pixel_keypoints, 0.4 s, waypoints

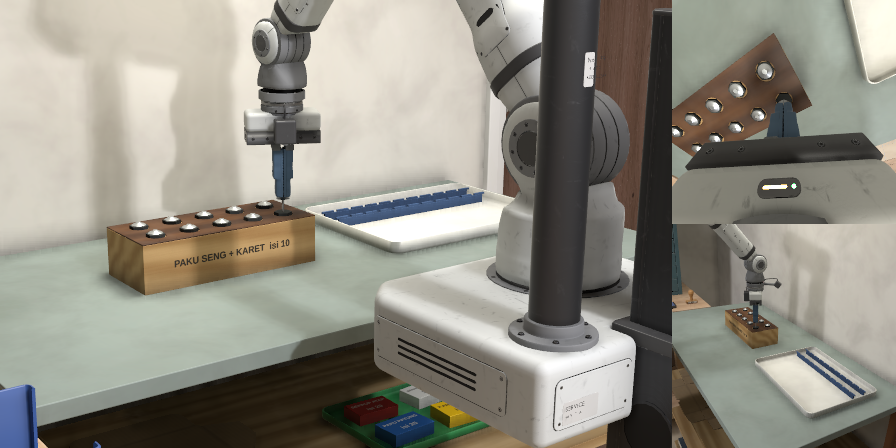R -81 -54 1711, 0 96 27, 99 -4 16, 0. Base. Camera 506, 0 -97 -26

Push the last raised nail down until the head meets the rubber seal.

R445355505439470504455469504 B500500500
